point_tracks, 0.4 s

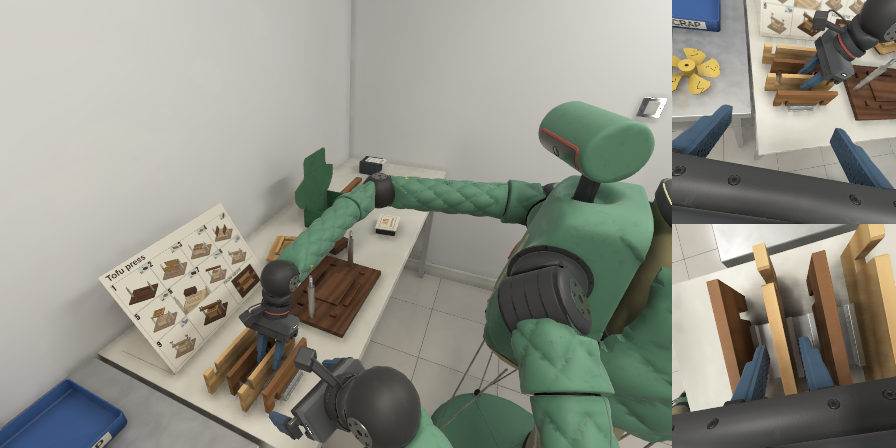R -162 327 811, -16 97 18, -90 -21 38, 34. L -52 278 561, -51 31 80, 67 -43 60, 110. Base. Camera 753, 0 -87 -50
0: (274.1, 312.7, 0.790)
1: (277.2, 362.9, 0.801)
2: (258.8, 354.6, 0.821)
10: (341.8, 397.5, 0.465)
11: (330.1, 363.1, 0.600)
12: (273.2, 420.4, 0.522)
base: (0.000, 0.000, 0.000)

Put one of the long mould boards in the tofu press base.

0: (273.6, 313.2, 0.790)
1: (271.0, 360.7, 0.808)
2: (264.2, 357.7, 0.815)
10: (341.7, 397.6, 0.465)
11: (330.0, 363.2, 0.600)
12: (273.0, 420.4, 0.522)
